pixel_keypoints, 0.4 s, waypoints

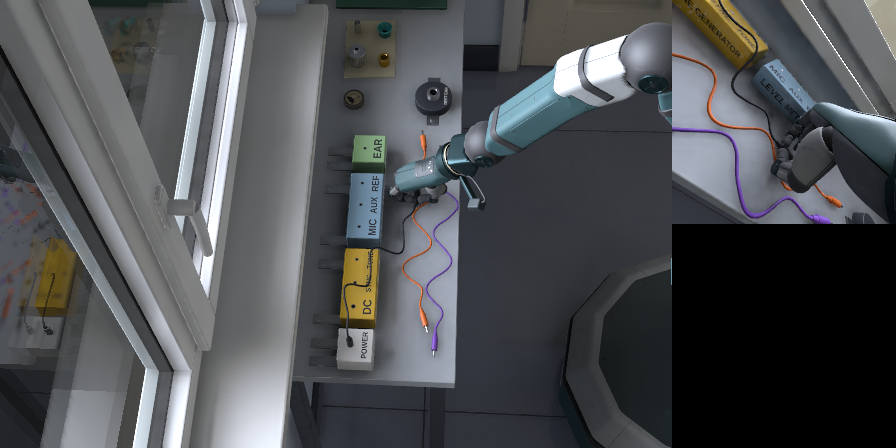R 146 -43 2048, 5 41 91, -99 -7 8, 0, tips 18 36 105, 19 56 106, 7 44 68. Camera 1766, -7 -49 -87

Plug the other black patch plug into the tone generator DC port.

R579413493583457494573457494t502513494i503488494m500500496
